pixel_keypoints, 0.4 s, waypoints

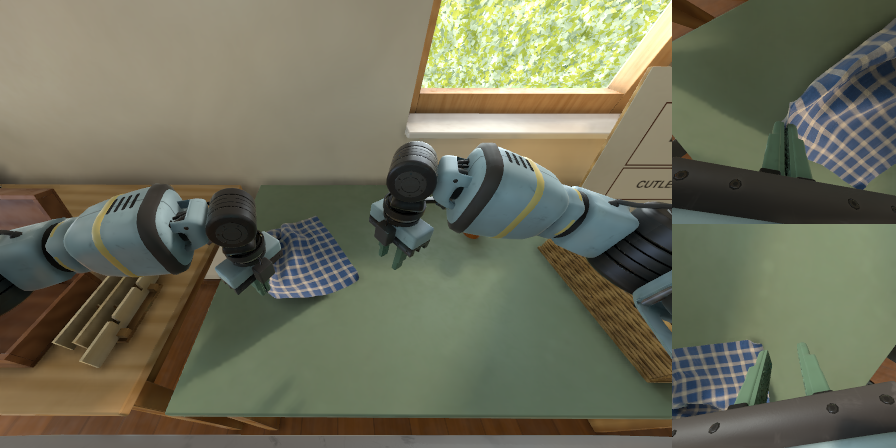R 117 71 482, 1 72 70, 55 58 -60, 31. L -160 139 492, 0 72 70, 59 -56 58, 2. Base. Head 0 45. Camera 530, 0 -71 -70

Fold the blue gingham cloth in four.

R553491545535540532553559546 L412542500432585504422600496 B500500500 E501500
